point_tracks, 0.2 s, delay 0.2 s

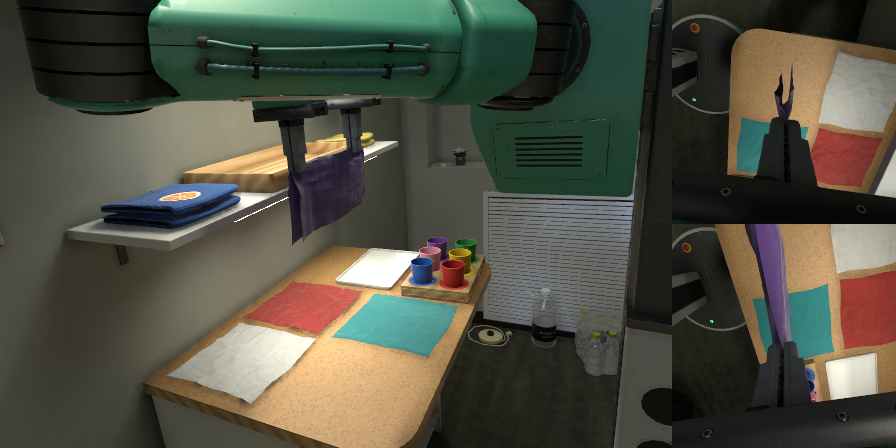R 35 -153 879, 10 95 29, -86 -6 51, 2. L -63 -95 722, 11 95 29, -86 -5 50, 2. Base. Camera 601, -10 -95 -30
0: (347.1, 81.0, 0.844)
1: (357.9, 144.8, 0.873)
2: (348.1, 145.1, 0.885)
10: (285.6, 86.5, 0.688)
11: (290.4, 164.1, 0.727)
12: (301.6, 164.0, 0.716)
base: (0.000, 0.000, 0.000)

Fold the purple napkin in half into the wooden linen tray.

0: (346.3, 72.3, 0.839)
1: (356.8, 136.7, 0.870)
2: (347.8, 137.1, 0.880)
10: (283.6, 76.1, 0.683)
11: (289.1, 154.8, 0.723)
12: (299.3, 154.5, 0.712)
